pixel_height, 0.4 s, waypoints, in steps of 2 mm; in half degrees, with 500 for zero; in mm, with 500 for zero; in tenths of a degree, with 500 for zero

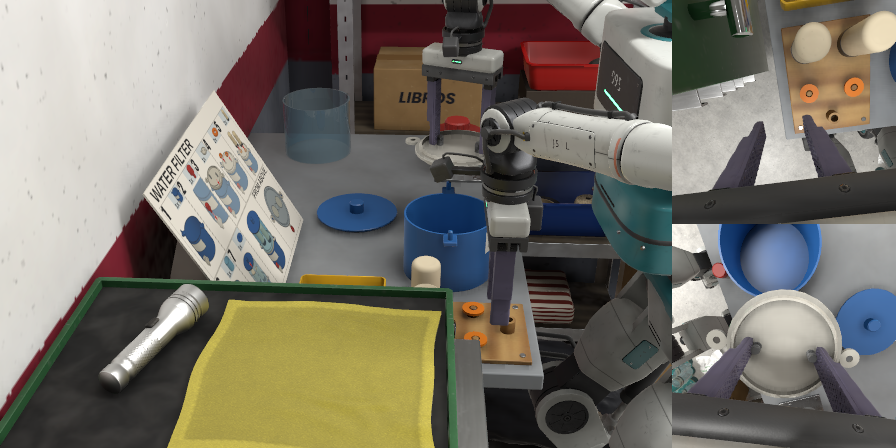R 203 573 1361, 1 100 0, -87 1 50, 83. L 204 639 945, 0 100 0, 10 0 100, 50. Base. Camera 1535, -1 47 88, 100 3 0

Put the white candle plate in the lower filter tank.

R454155484500577500494 L497302448500500500500 B500500500
